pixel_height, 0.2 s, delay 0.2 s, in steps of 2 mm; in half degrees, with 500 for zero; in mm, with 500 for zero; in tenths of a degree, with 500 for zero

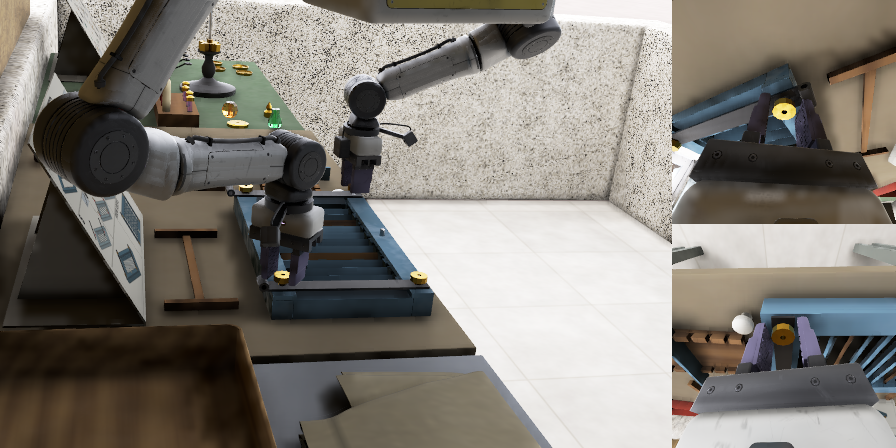R 88 546 1657, 0 100 0, 40 0 -92, 33. L -28 545 1210, 0 100 1, -93 0 37, 33. Base. Camera 1412, 3 36 93, 100 -9 0

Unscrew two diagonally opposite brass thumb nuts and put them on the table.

R354182433500596500500 L282270434499595500500
